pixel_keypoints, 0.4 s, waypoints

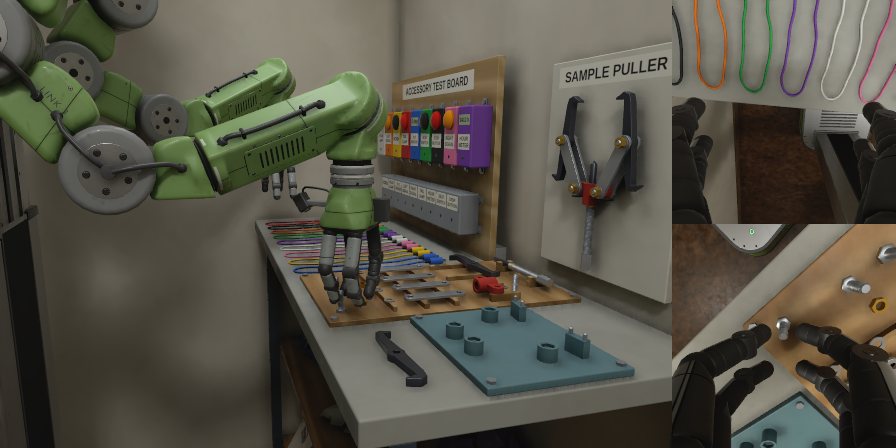R 22 95 722, 0 98 18, 43 -17 89, 20, tips 18 -18 147, 18 18 147, -18 18 147, -18 -18 147. L -136 -80 1206, 1 98 18, 31 17 -94, 126, tips 18 74 147, 18 -74 147, -18 -74 147, -18 74 147. Base. Camera 259, -1 -98 -18

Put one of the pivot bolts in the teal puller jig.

R515473500512601512517596489t500511500i500490500m500490500r500509500 L441371500449453500436443500 B500500500
